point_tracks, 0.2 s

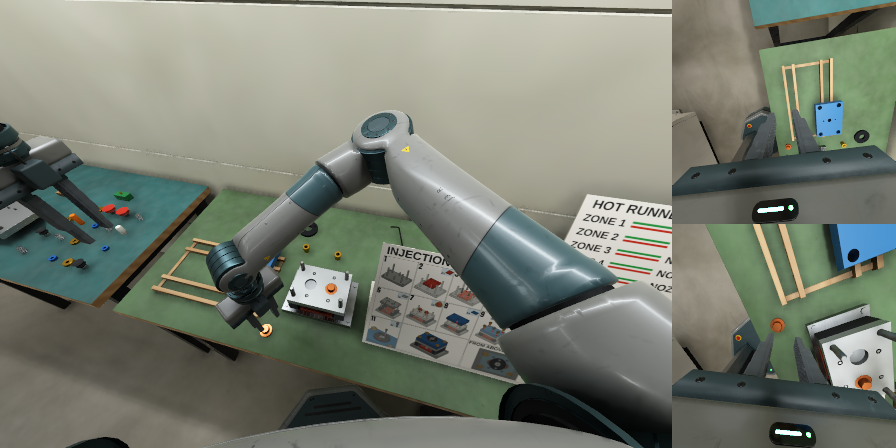R -179 247 583, 1 67 74, 67 -55 49, 38. L -490 12 454, 1 67 74, 24 -72 65, 31. Base. Camera 1543, 0 -67 -74
0: (253.6, 298.5, 0.494)
1: (256.9, 326.6, 0.569)
2: (275.2, 309.7, 0.597)
10: (33.3, 180.9, 0.365)
11: (104.3, 220.0, 0.470)
12: (80.9, 238.5, 0.437)
base: (0.000, 0.000, 0.000)

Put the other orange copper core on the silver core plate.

0: (246.4, 306.1, 0.511)
1: (250.1, 332.0, 0.586)
2: (268.5, 315.6, 0.614)
10: (32.2, 180.8, 0.366)
11: (102.5, 219.8, 0.472)
12: (79.0, 238.1, 0.439)
